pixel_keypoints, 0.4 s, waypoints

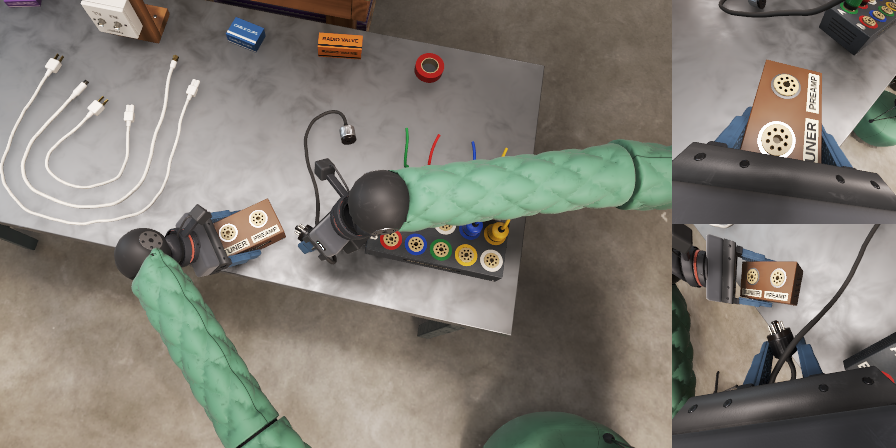R -38 25 855, -47 26 84, 60 -60 52, 32. L -178 21 976, 67 -14 73, 44 86 -24, 77. Camera 967, 1 -27 -96

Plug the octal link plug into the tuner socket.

R511493500468533503484510497 L354537508418547501400487500
